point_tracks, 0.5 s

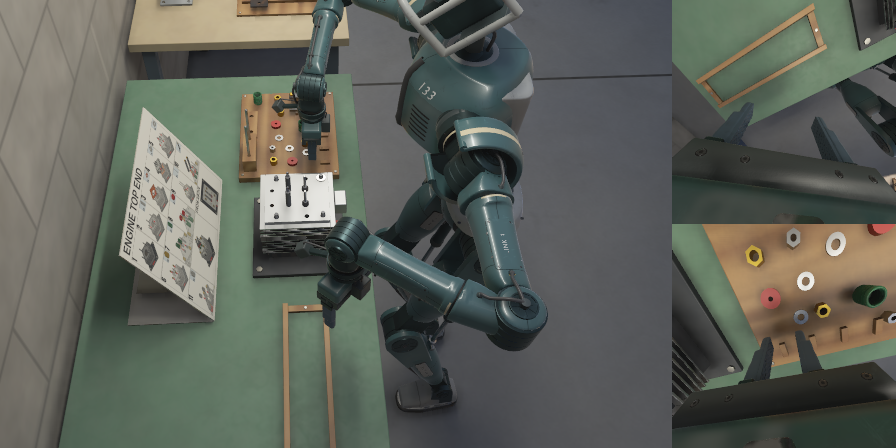R -60 -191 1855, -1 62 79, 1 -79 62, 32. L 17 154 1369, -1 61 79, 61 -62 49, 82. Base. Camera 1382, 1 -62 -79
0: (310.8, 114.5, 1.760)
1: (311.3, 156.2, 1.838)
2: (311.9, 141.6, 1.871)
10: (345.2, 268.3, 1.274)
11: (359.9, 286.0, 1.394)
12: (327.4, 322.2, 1.344)
base: (0.000, 0.000, 0.000)

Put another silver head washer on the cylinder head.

0: (305.8, 108.4, 1.772)
1: (300.5, 148.6, 1.854)
2: (313.1, 137.2, 1.879)
10: (345.2, 268.3, 1.274)
11: (360.0, 286.0, 1.394)
12: (327.4, 322.2, 1.345)
